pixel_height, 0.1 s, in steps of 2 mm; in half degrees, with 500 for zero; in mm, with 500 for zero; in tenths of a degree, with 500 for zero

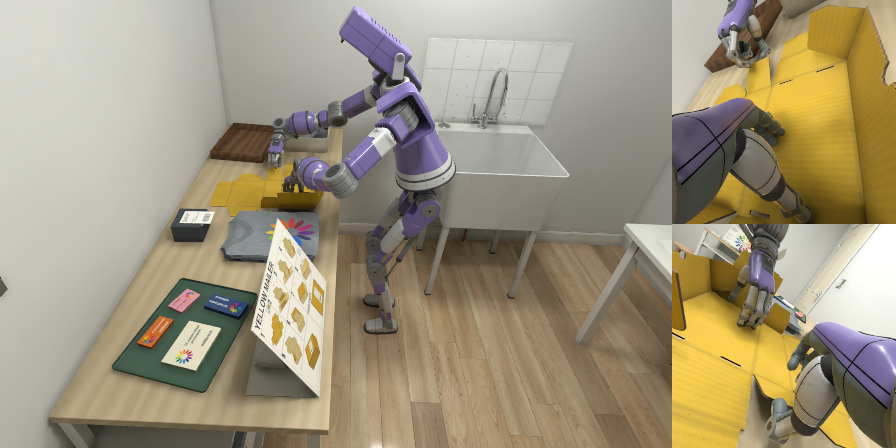R -255 958 1707, -5 92 -39, -12 -39 -91, 26, tips 17 19 106, 17 75 107, 6 44 74, -10 40 66. L -147 977 1499, 2 100 -4, 54 -5 -84, 88, tips 15 7 125, 21 -100 125, 5 -92 125, -12 -101 121. Base. Camera 1796, 2 60 80, 100 -3 0

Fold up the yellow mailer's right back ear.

R275167428507500498498t501503499i500499500m500500500r500500500 L296198405497500497508t500500500i500500500m499482500r500500500 B500500500
